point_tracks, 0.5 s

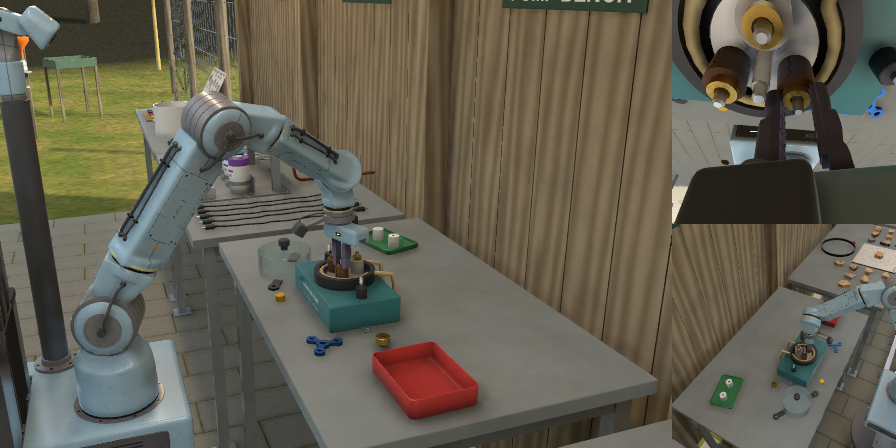R 6 77 1504, 1 95 31, 64 23 -73, 18. Base. Camera 671, -1 -95 -32
0: (337.3, 205.7, 1.467)
1: (332.3, 256.2, 1.518)
2: (343.6, 261.0, 1.490)
base: (0.000, 0.000, 0.000)

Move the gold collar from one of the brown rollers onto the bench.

0: (333.3, 190.1, 1.450)
1: (329.7, 242.1, 1.499)
2: (338.6, 245.8, 1.476)
